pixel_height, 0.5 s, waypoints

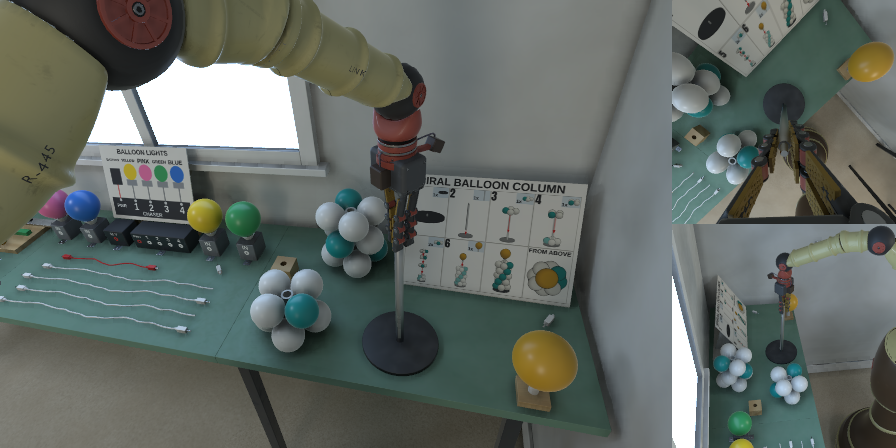R 69 493 601, 0 100 0, 53 0 -85, 16. Camera 822, -6 60 80, 99 10 0

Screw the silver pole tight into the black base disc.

R397234329501532501484
